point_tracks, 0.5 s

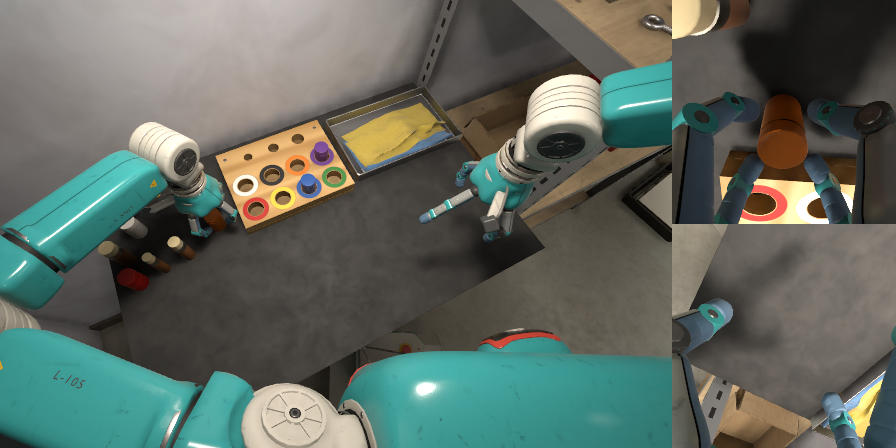R 235 -27 537, -4 40 92, -28 -88 37, 92, tips 0 -53 123, 96 0 108, 0 52 123, -96 0 109. L -252 -17 650, -3 40 92, -97 -22 6, 48, tips 0 31 123, 31 0 123, 0 -31 123, -31 0 124. Base. Camera 642, 4 -40 -91
0: (512.7, 167.8, 0.427)
1: (488.8, 237.0, 0.516)
2: (459.4, 179.8, 0.557)
3: (0.000, -0.053, 0.123)
4: (0.096, 0.000, 0.108)
5: (0.000, 0.052, 0.123)
6: (-0.096, 0.000, 0.109)
10: (189.9, 184.8, 0.540)
11: (196.6, 211.1, 0.652)
12: (228.3, 218.3, 0.648)
13: (0.000, 0.031, 0.123)
14: (0.031, 0.000, 0.123)
15: (0.000, -0.031, 0.123)
16: (-0.031, 0.000, 0.124)
base: (0.000, 0.000, 0.000)

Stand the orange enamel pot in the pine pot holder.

0: (512.6, 167.6, 0.427)
1: (488.8, 237.0, 0.516)
2: (459.3, 179.6, 0.558)
4: (0.096, 0.000, 0.109)
5: (0.000, 0.053, 0.123)
6: (-0.097, 0.000, 0.108)
10: (190.1, 185.0, 0.541)
11: (199.1, 211.7, 0.653)
12: (226.2, 217.9, 0.649)
13: (0.000, 0.026, 0.123)
14: (0.026, 0.000, 0.123)
15: (0.000, -0.027, 0.123)
16: (-0.025, 0.000, 0.124)
